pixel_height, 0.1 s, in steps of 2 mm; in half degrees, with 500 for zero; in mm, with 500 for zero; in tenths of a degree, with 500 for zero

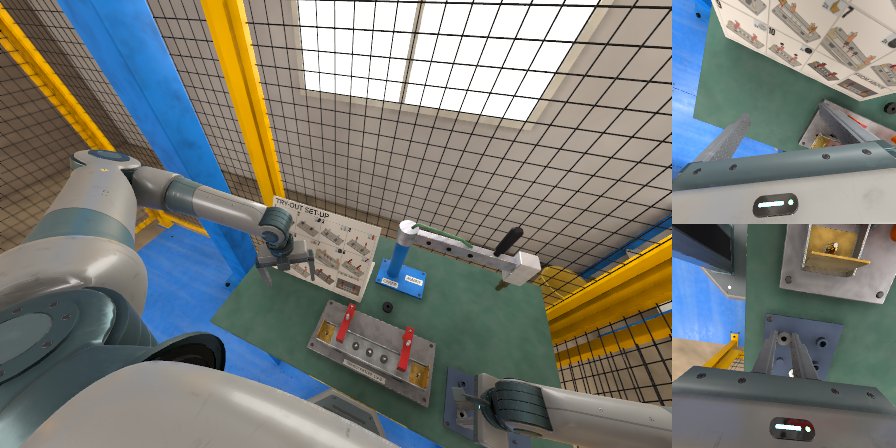R 337 782 33, 0 100 0, 40 0 92, 25. L -146 655 363, 0 100 0, 99 0 15, 128. Base. Camera 1668, 0 73 68, 100 0 0

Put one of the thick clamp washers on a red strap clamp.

R462406461500500500490 L290278506
